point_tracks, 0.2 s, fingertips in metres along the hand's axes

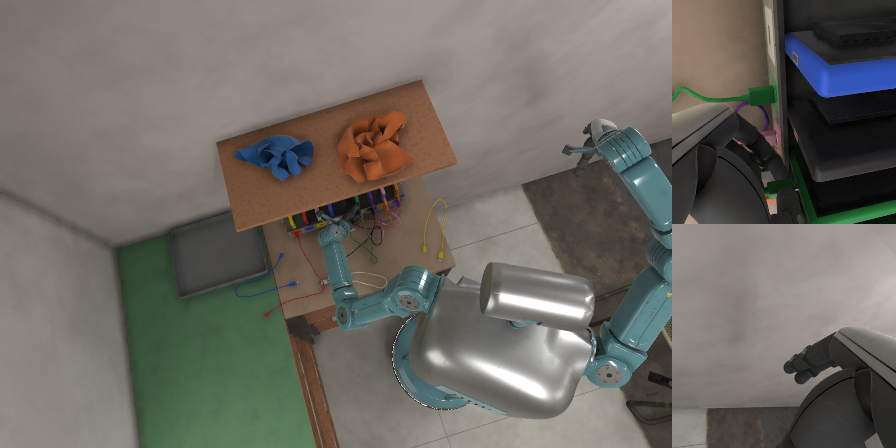R 600 -176 1066, 9 33 94, 39 -88 27, 96, tips 15 -12 123, 21 106 124, 4 106 125. L 93 -65 1670, 58 -75 30, -11 -44 -89, 2, tips 17 -35 106, 18 -59 109, 7 -45 63. Base. Camera 1653, -9 -33 -94
0: (607.1, 123.2, 0.953)
1: (577.2, 170.5, 1.050)
2: (588.3, 130.4, 1.081)
3 thumb: (0.015, -0.012, 0.123)
4 index: (0.021, 0.106, 0.124)
5 middle: (0.004, 0.106, 0.125)
10: (341.2, 229.8, 1.634)
11: (359.3, 204.4, 1.660)
12: (359.6, 207.1, 1.680)
13 thumb: (0.017, -0.035, 0.106)
14 index: (0.018, -0.059, 0.109)
15 middle: (0.007, -0.045, 0.063)
base: (0.000, 0.000, 0.000)

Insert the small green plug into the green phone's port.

0: (607.0, 123.0, 0.953)
1: (577.1, 170.3, 1.050)
2: (588.2, 130.2, 1.082)
10: (341.3, 231.0, 1.635)
11: (360.3, 205.7, 1.656)
12: (360.7, 208.7, 1.679)
13 thumb: (0.017, -0.032, 0.106)
14 index: (0.017, -0.062, 0.108)
15 middle: (0.006, -0.045, 0.063)
